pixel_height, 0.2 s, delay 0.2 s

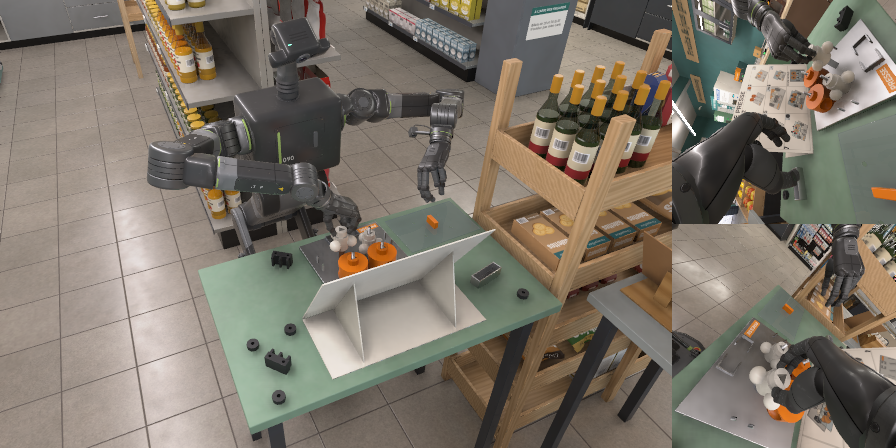R 3 871 1061, 0 100 0, 90 0 44, 26, tips 15 27 124, 24 68 125, 6 68 125, -10 43 56, -22 42 51. L 266 820 1153, 25 88 -41, 65 16 75, 45, tips 15 -17 125, 24 -77 126, 6 -77 125, -9 -40 66, -22 -40 59. Base. Camera 992, -1 63 78, 100 1 0

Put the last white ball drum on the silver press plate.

R339241081500500500485t500509498i499496499m500496499r500499500l500499500 L434193172500500500501t500500500i500501500m500500500r500500500l500500499
